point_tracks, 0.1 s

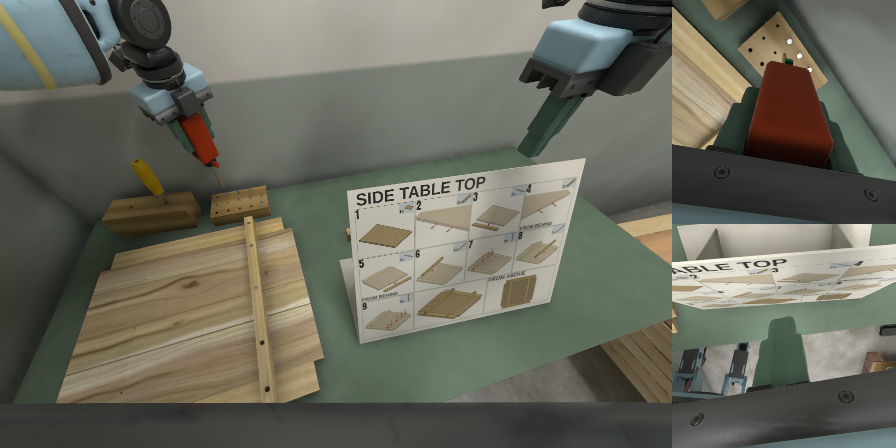R 246 -99 306, 0 63 77, 94 -27 22, 0. L -286 -176 508, -4 52 86, 59 -68 44, 42. Base. Head 0 50. Camera 515, 0 -64 -77
0: (617.9, 21.5, 0.213)
1: (526.0, 145.3, 0.303)
2: (538.2, 142.2, 0.308)
10: (165.4, 78.8, 0.406)
11: (209.2, 130.2, 0.522)
12: (184.4, 145.9, 0.495)
base: (0.000, 0.000, 0.000)
head: (-0.001, 0.874)

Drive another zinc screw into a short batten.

0: (618.1, 21.9, 0.213)
1: (526.0, 145.6, 0.304)
2: (538.5, 142.4, 0.308)
10: (166.1, 85.5, 0.419)
11: (205.9, 133.9, 0.535)
12: (187.4, 148.1, 0.511)
head: (0.000, 0.873)
